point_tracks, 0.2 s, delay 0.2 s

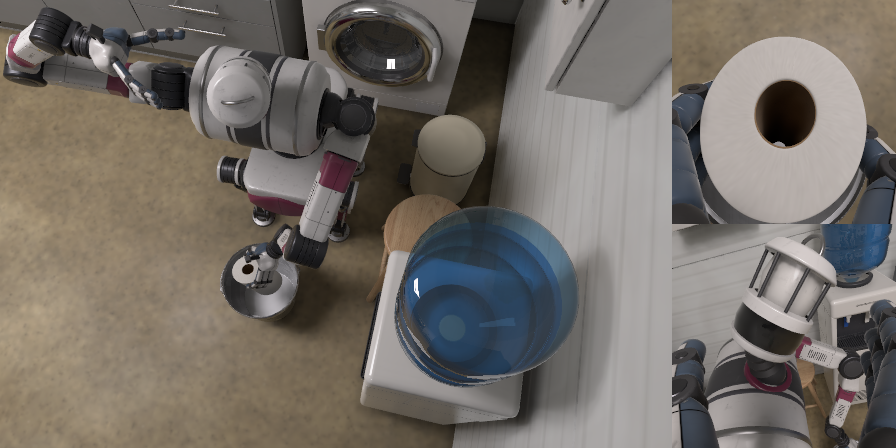R -347 -319 1141, 96 29 3, -28 94 -19, 126, tips 0 -75 145, 23 74 147, 0 74 147, -23 74 147. L -288 160 1910, -59 49 64, -36 -87 34, 88, tips 0 52 146, 23 -48 147, 0 -53 147, -23 -52 147. Camera 2211, -3 -35 -94
0: (106.5, 47.9, 1.138)
1: (176.0, 34.1, 1.155)
2: (151.5, 98.1, 1.127)
3: (0.000, -0.075, 0.145)
4: (0.023, 0.074, 0.147)
5: (0.000, 0.074, 0.147)
6: (-0.023, 0.074, 0.147)
10: (268.2, 254.0, 1.833)
11: (245.1, 256.2, 1.928)
12: (254.9, 284.7, 1.892)
13: (0.000, 0.052, 0.146)
14: (0.023, -0.048, 0.147)
15: (0.000, -0.053, 0.147)
16: (-0.023, -0.052, 0.147)

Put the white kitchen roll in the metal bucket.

0: (106.6, 47.8, 1.138)
1: (176.1, 34.0, 1.156)
2: (151.6, 97.9, 1.127)
10: (274.0, 262.6, 1.932)
11: (252.4, 266.2, 2.025)
12: (260.6, 289.7, 1.993)
13: (0.000, 0.030, 0.145)
14: (0.023, -0.036, 0.147)
15: (0.000, -0.043, 0.147)
16: (-0.023, -0.037, 0.147)
